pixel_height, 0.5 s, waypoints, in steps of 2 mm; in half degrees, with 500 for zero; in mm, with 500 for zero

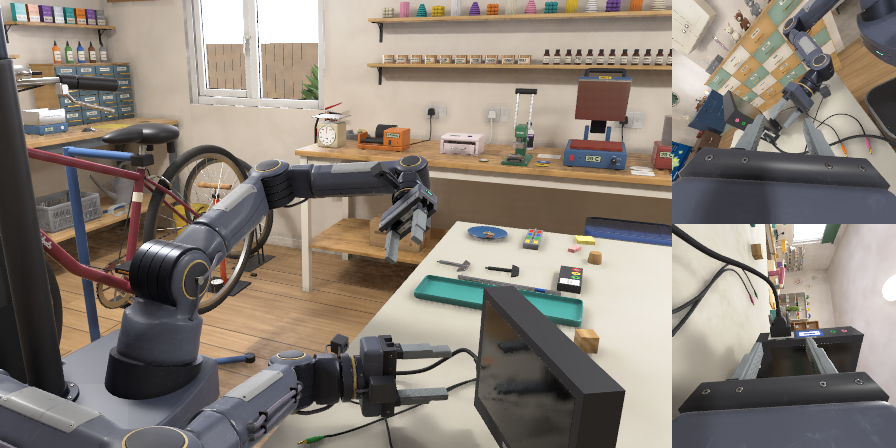R 157 459 731, 99 1 10, 1 -100 0, 62. L 118 323 917, -18 36 -92, -61 69 39, 56. Camera 1358, 0 29 96, 100 0 0

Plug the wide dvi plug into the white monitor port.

R423367454500500500500 L403245517
